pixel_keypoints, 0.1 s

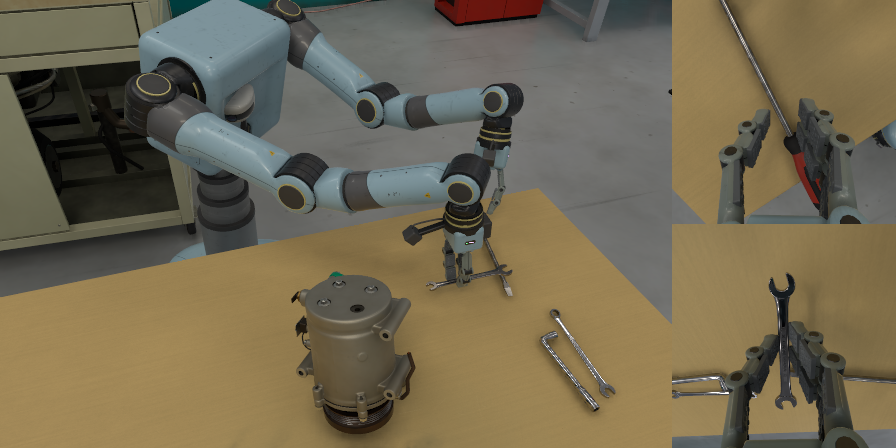R 233 102 1039, 10 76 65, -20 -62 76, 11. L 314 -35 1191, -8 93 37, -93 -21 31, 28. Camera 824, 1 -76 -65

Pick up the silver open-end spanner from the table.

R626496506627572510621563502 L653389514632468499652475488
